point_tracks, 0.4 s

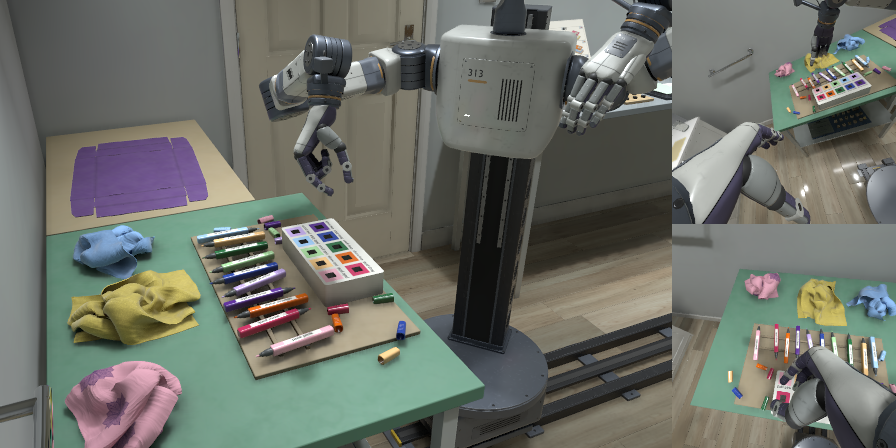R 2 -73 1059, 54 84 4, -84 54 7, 13, tips 15 27 124, 15 67 125, 6 44 74, -10 40 66, -21 39 59. L 434 -191 1035, 0 78 63, 79 -38 47, 96, tips 15 12 123, 21 -106 124, 4 -106 125, -13 -107 122, -28 -104 102. Base. Camera 1456, 0 -89 -45
0: (299.2, 123.9, 1.054)
1: (344.1, 176.5, 1.058)
2: (328.5, 186.6, 1.060)
3: (0.015, 0.027, 0.124)
4: (0.015, 0.067, 0.125)
5: (0.006, 0.044, 0.074)
6: (-0.010, 0.040, 0.066)
7: (-0.021, 0.039, 0.059)
10: (607.5, 44.4, 0.960)
11: (607.1, 102.2, 1.062)
12: (567.0, 121.8, 1.007)
13: (0.015, 0.012, 0.123)
14: (0.021, -0.106, 0.124)
15: (0.004, -0.106, 0.125)
16: (-0.013, -0.107, 0.122)
17: (-0.028, -0.104, 0.102)
base: (0.000, 0.000, 0.000)

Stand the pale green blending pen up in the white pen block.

0: (289.8, 132.7, 1.085)
1: (333.9, 181.5, 1.066)
2: (319.0, 192.9, 1.077)
3: (0.015, 0.026, 0.125)
4: (0.015, 0.068, 0.126)
5: (0.006, 0.044, 0.073)
6: (-0.010, 0.040, 0.065)
10: (607.4, 44.3, 0.960)
11: (607.0, 102.1, 1.062)
12: (566.8, 121.8, 1.007)
